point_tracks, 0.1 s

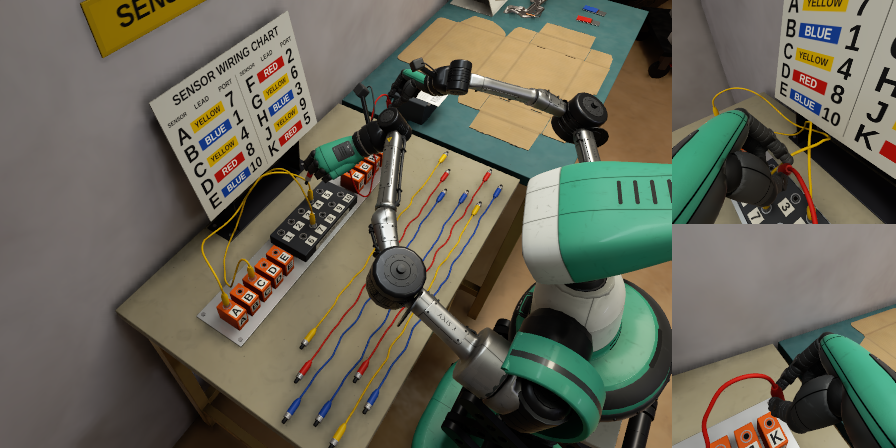R 146 -322 1246, -54 52 66, -15 -84 53, 2, tips 15 34 124, 16 58 126, 7 45 63, -10 43 56, -22 42 51. L -53 -133 1090, -44 24 87, 80 -35 50, 0, tips 4 -41 122, 17 -58 126, 7 -45 63, -10 -43 56, -22 -42 51. Base. Camera 1805, 2 -63 -78
0: (420.2, 68.0, 1.166)
1: (391.1, 104.2, 1.240)
2: (389.3, 98.4, 1.251)
3: (0.015, 0.034, 0.124)
4: (0.016, 0.058, 0.126)
5: (0.007, 0.045, 0.063)
6: (-0.010, 0.043, 0.056)
7: (-0.022, 0.042, 0.051)
10: (334.9, 146.1, 0.986)
11: (315.7, 164.4, 1.095)
12: (308.7, 166.9, 1.086)
13: (0.004, -0.041, 0.122)
14: (0.017, -0.058, 0.126)
15: (0.007, -0.045, 0.063)
16: (-0.010, -0.043, 0.056)
17: (-0.022, -0.042, 0.051)
base: (0.000, 0.000, 0.000)

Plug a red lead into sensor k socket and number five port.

0: (422.2, 69.8, 1.180)
1: (388.6, 102.8, 1.245)
2: (387.5, 97.8, 1.256)
3: (0.016, 0.045, 0.121)
4: (0.017, 0.047, 0.122)
5: (0.007, 0.044, 0.064)
6: (-0.010, 0.044, 0.056)
10: (342.5, 142.0, 1.009)
11: (320.0, 154.5, 1.118)
12: (313.6, 157.8, 1.108)
13: (0.017, -0.060, 0.115)
14: (0.020, -0.036, 0.116)
16: (-0.010, -0.043, 0.055)
17: (-0.021, -0.041, 0.051)
